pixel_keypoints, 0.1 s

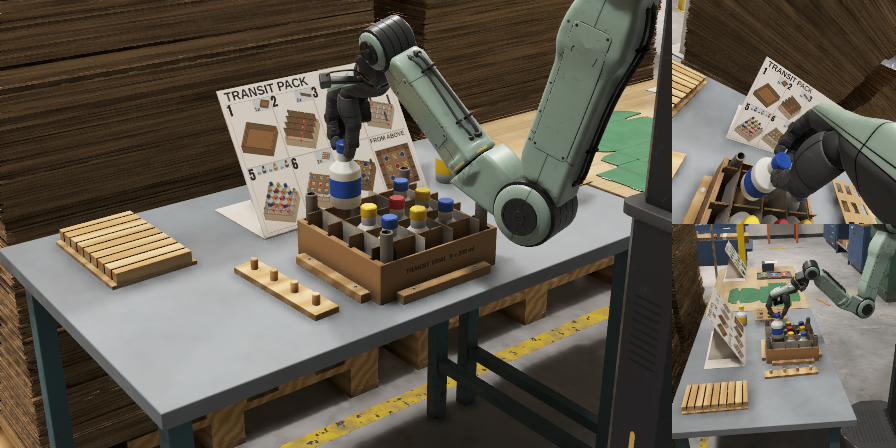R 16 -141 1746, -3 86 51, -31 -49 82, 20, tips 19 35 148, 31 75 150, 8 74 149, -13 52 67. Base. Camera 780, -2 -92 -39

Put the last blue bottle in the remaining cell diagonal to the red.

R511285500511384504506375497t502519494i499490497m500494498r500500501 B500500500
